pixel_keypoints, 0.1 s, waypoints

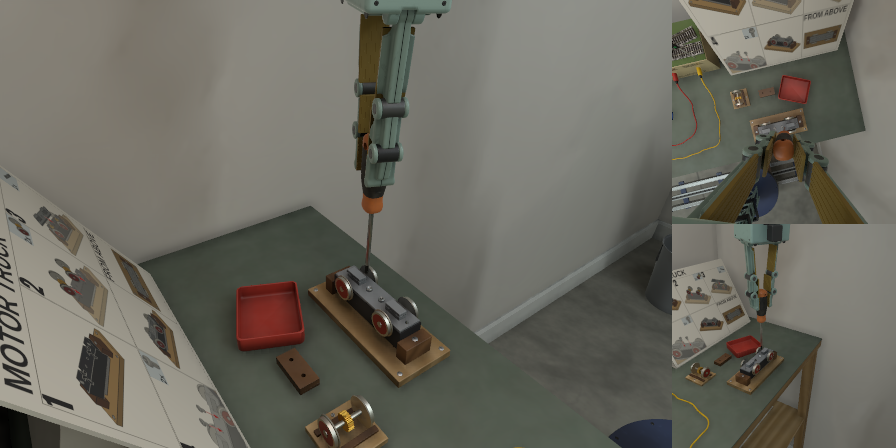R 45 -77 540, -3 84 54, -23 -54 81, 32. Camera 477, 0 -84 -54

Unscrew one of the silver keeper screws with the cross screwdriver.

R545255511543424515533401501
